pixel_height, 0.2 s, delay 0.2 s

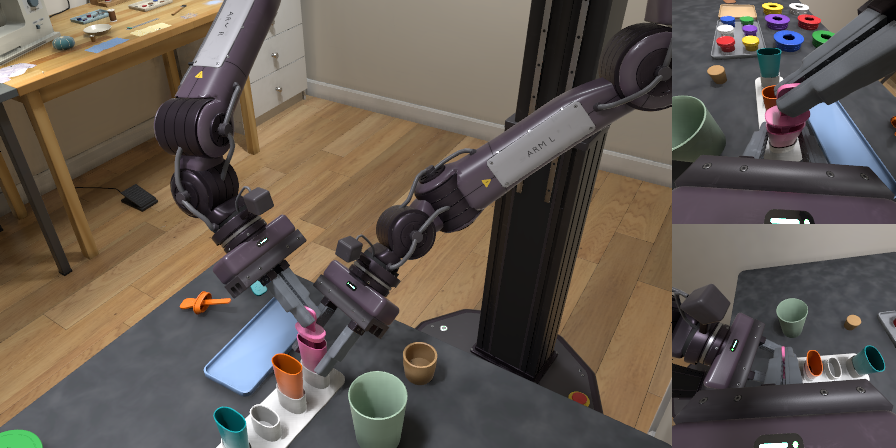R -63 529 534, 59 67 -45, -61 0 -79, 3. L -61 605 532, -63 60 -49, -61 0 79, 41. Camera 660, -3 59 81, 100 5 0

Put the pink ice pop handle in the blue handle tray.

R301280183499500499497 L312354054500500500490
